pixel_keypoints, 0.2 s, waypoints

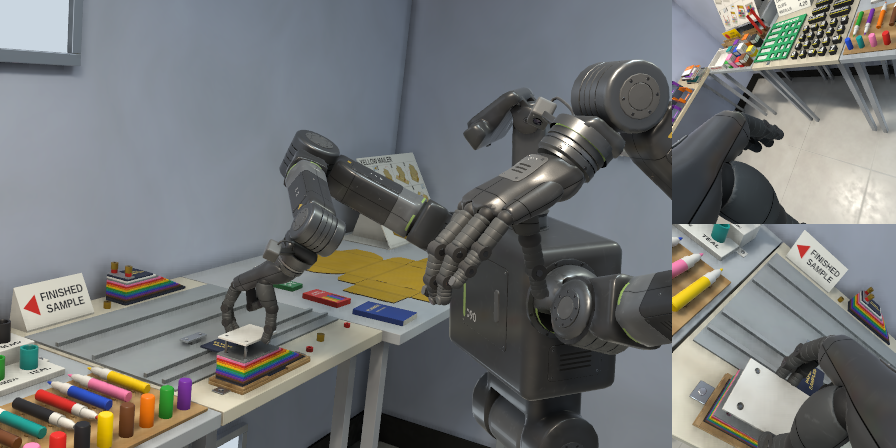R -149 183 1434, -11 98 17, -87 -18 47, 53, tips 14 12 124, 24 80 125, 6 80 125, -10 43 56, -22 42 51. L 148 62 819, -10 98 19, 95 3 32, 96, tips 15 12 123, 21 -106 124, 4 -106 125, -13 -107 122, -28 -104 102. Base. Camera 556, 10 -98 -19

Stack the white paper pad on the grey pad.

R419558501427665503399653498t501514498i500493499m500494499r500500500l501499500
